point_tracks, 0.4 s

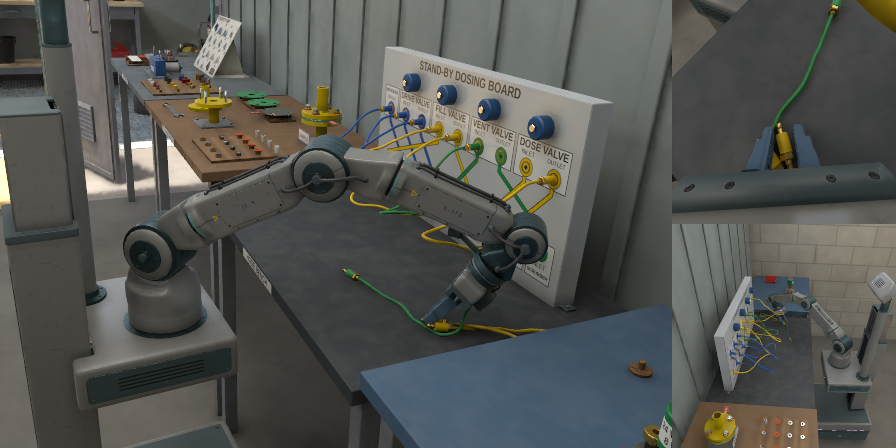R 177 166 1179, -61 64 47, 42 -24 88, 24. Base. Camera 604, 4 -93 -37
0: (479.7, 274.7, 1.122)
1: (429.0, 319.1, 1.160)
2: (435.9, 310.3, 1.198)
base: (0.000, 0.000, 0.000)

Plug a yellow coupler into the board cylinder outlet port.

0: (481.0, 275.1, 1.126)
1: (430.6, 320.4, 1.160)
2: (436.5, 311.3, 1.199)
